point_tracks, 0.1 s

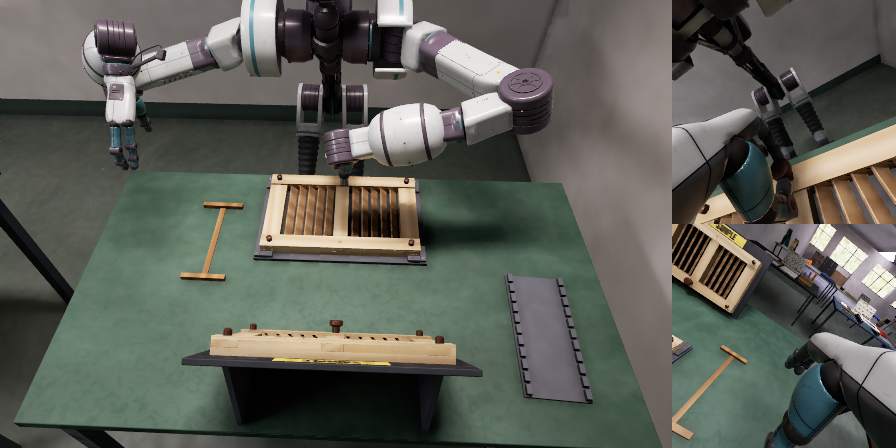R -500 -202 1188, 0 65 76, -4 76 -65, 119, tips 21 -14 152, 30 130 154, 6 130 155. L 18 -148 1423, 0 61 79, 13 78 -61, 13, tips 24 -34 133, 27 -80 135, 9 -56 78. Base. Camera 1055, 0 -65 -76
0: (121.9, 103.5, 1.097)
1: (146.5, 126.1, 1.233)
2: (129.3, 161.8, 1.143)
3: (0.021, -0.014, 0.152)
4: (0.030, 0.130, 0.154)
5: (0.006, 0.130, 0.155)
10: (341.5, 144.9, 1.328)
11: (341.8, 178.2, 1.413)
12: (340.3, 170.3, 1.433)
13: (0.024, -0.034, 0.133)
14: (0.027, -0.080, 0.135)
15: (0.009, -0.056, 0.078)
base: (0.000, 0.000, 0.000)

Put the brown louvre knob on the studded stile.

0: (121.8, 103.5, 1.096)
1: (146.4, 126.0, 1.233)
2: (129.2, 161.8, 1.143)
3: (0.021, -0.013, 0.152)
10: (340.9, 145.2, 1.329)
11: (341.0, 176.9, 1.418)
12: (340.1, 172.1, 1.430)
13: (0.024, -0.040, 0.131)
14: (0.027, -0.072, 0.132)
